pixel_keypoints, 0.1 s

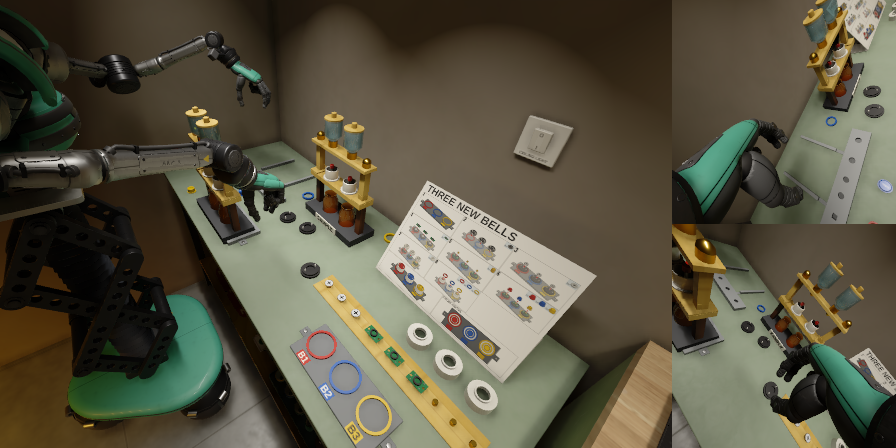R -177 -30 733, -4 78 62, 48 -53 70, 28, tips 15 26 124, 23 68 125, 7 68 125, -10 40 66, -22 39 59. L -303 -443 1109, -4 78 62, -100 -2 -4, 68, tips 15 -5 124, 24 -88 126, 6 -88 125, -10 -40 66, -21 -39 59. Base. Camera 1443, 4 -78 -62

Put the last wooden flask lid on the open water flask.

done
